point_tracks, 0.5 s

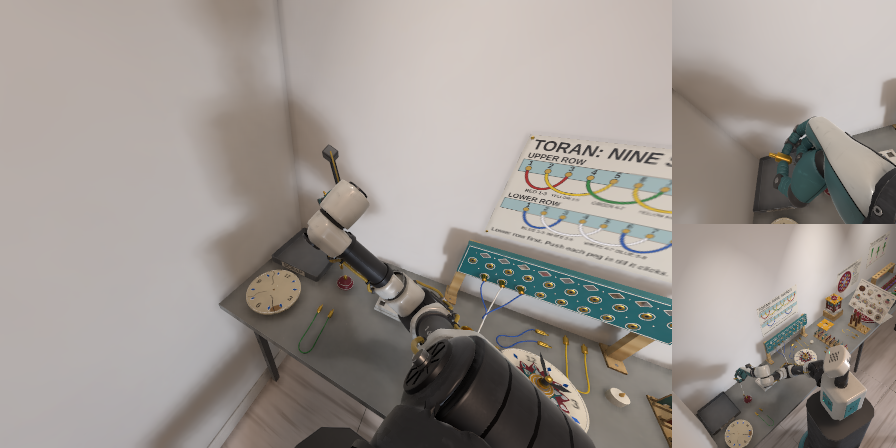R -26 -69 633, -61 7 79, 75 -29 60, 1, tips 17 34 106, 19 57 108, 7 45 63, -10 42 56, -22 42 51. Base. Head -45 35. Camera 717, 0 -82 -58
0: (354.6, 190.7, 0.538)
1: (322.9, 199.4, 0.626)
2: (328.8, 197.7, 0.639)
3: (0.017, 0.034, 0.106)
4: (0.019, 0.057, 0.108)
5: (0.007, 0.045, 0.063)
6: (-0.010, 0.042, 0.056)
7: (-0.022, 0.042, 0.051)
base: (0.000, 0.000, 0.000)
head: (-0.784, 0.610)

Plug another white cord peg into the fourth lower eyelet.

0: (336.1, 192.0, 0.541)
1: (298.7, 202.1, 0.604)
2: (303.7, 201.2, 0.620)
3: (0.018, 0.043, 0.102)
4: (0.020, 0.049, 0.104)
5: (0.006, 0.045, 0.062)
